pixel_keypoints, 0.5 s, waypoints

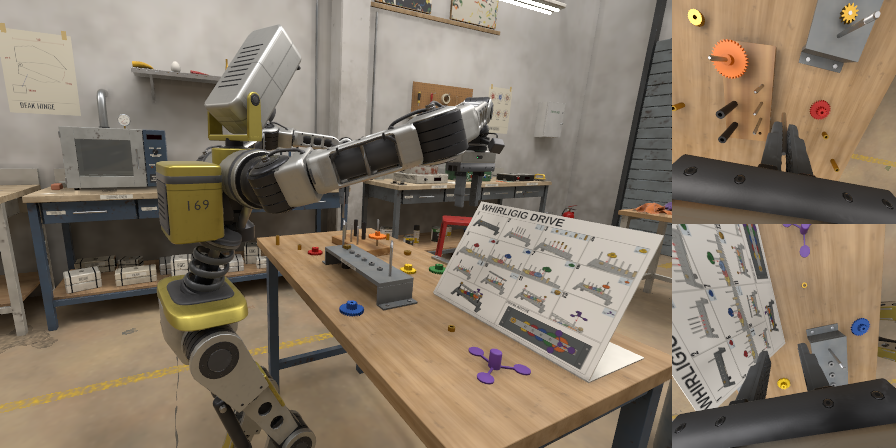R 317 -55 830, -3 98 22, -90 7 -43, 36. L 30 -90 1330, -2 97 22, -91 7 -42, 7. Base. Camera 407, 2 -98 -22

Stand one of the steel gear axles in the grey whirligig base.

R634390500 L515399328512455332516455330 B500500500
